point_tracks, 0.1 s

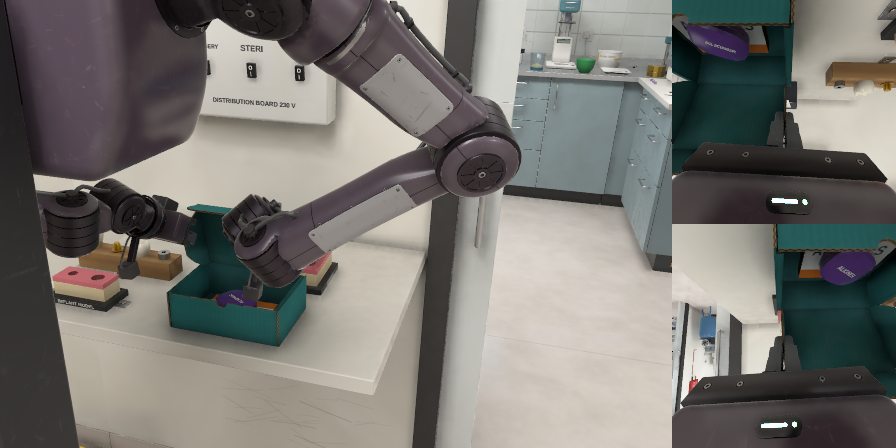R -82 47 1049, 16 23 96, -98 -6 18, 2. L -267 23 1099, 28 24 93, -93 -18 33, 2. Base. Camera 582, 2 -93 -37
0: (268.3, 236.2, 0.934)
1: (293.4, 251.0, 1.047)
2: (281.0, 250.1, 1.051)
10: (148.7, 219.6, 0.988)
11: (181.4, 234.7, 1.103)
12: (191.7, 237.0, 1.096)
base: (0.000, 0.000, 0.000)

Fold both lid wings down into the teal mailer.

0: (255.5, 240.8, 0.936)
1: (287.2, 254.8, 1.047)
2: (276.3, 252.9, 1.053)
10: (157.0, 227.0, 0.981)
11: (184.4, 239.7, 1.098)
12: (194.6, 240.8, 1.093)
